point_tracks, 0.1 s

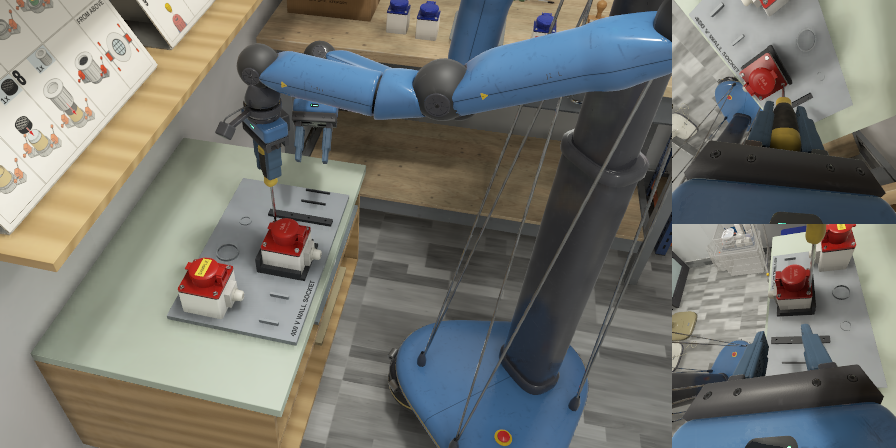R -53 -147 1394, -8 99 -10, -99 -7 8, 47. L -132 -112 1256, 1 72 69, -56 -57 60, 30. Base. Camera 1025, -1 -72 -69
0: (315.3, 102.3, 1.406)
1: (326.1, 156.6, 1.391)
2: (295.5, 154.7, 1.397)
10: (262.8, 115.1, 1.173)
11: (261.8, 159.6, 1.271)
12: (274.3, 172.8, 1.241)
base: (0.000, 0.000, 0.000)

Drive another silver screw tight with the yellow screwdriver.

0: (315.5, 102.2, 1.406)
1: (326.3, 156.5, 1.391)
2: (295.8, 154.6, 1.397)
10: (263.5, 115.3, 1.172)
11: (264.4, 164.8, 1.258)
12: (272.9, 167.9, 1.251)
